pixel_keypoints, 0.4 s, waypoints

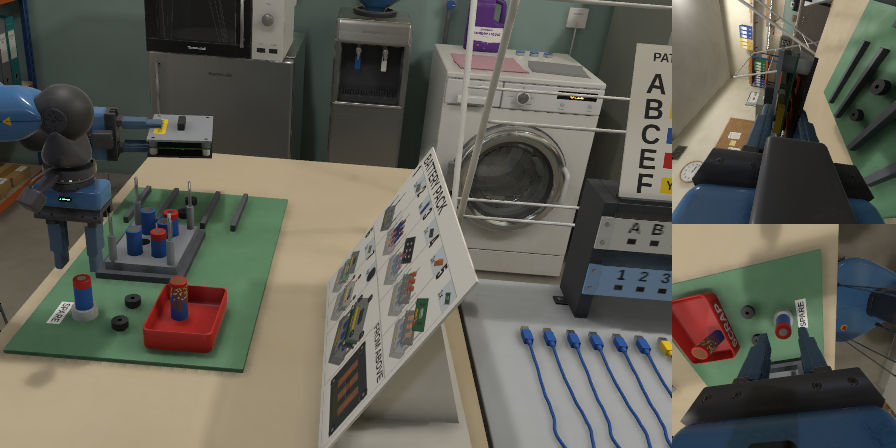R -379 52 1007, -7 90 43, -100 -9 1, 40. L -356 -176 1350, 99 0 16, -7 90 43, 34. Base. Camera 1414, 7 -90 -43

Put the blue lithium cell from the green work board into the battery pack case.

R239474516266586515227580515 L258364500321372494320358505 B500500500
